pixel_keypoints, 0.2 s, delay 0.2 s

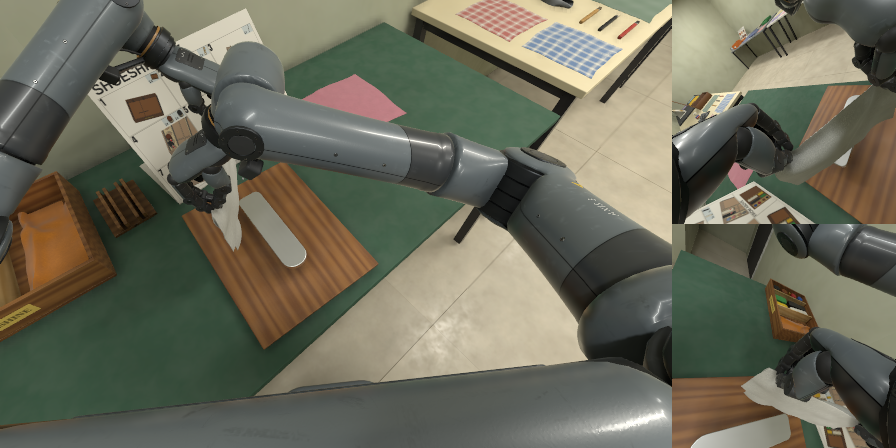R -197 -35 516, 1 53 85, -100 6 -3, 0, tips 18 44 121, 24 56 125, 6 52 123, -14 42 56. L -219 -192 606, -1 52 85, -100 5 -4, 0, tips 17 -43 122, 24 -56 124, 6 -53 124, -14 -43 57. Base. Head -6 58. Camera 660, 0 -52 -85

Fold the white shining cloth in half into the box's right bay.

R348385499t502517492i499486494m500491495r500500500 L362259499379349499390348499t503480491i499512495m500509495r500500500 B500500638 E501500
